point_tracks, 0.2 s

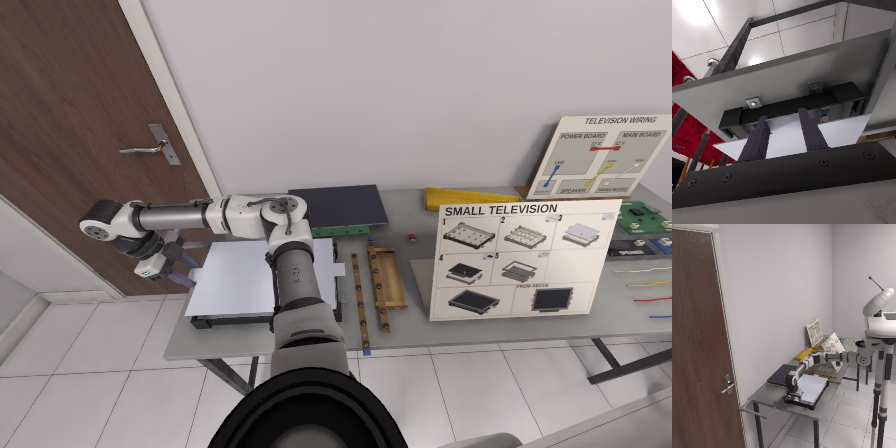R -373 133 646, 37 63 68, -5 -72 69, 39. Base. Camera 627, 0 -70 -72
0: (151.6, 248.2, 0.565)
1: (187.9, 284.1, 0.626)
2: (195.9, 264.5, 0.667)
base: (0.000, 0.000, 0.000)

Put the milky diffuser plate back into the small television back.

0: (154.6, 250.1, 0.572)
1: (191.1, 283.7, 0.636)
2: (197.5, 267.5, 0.671)
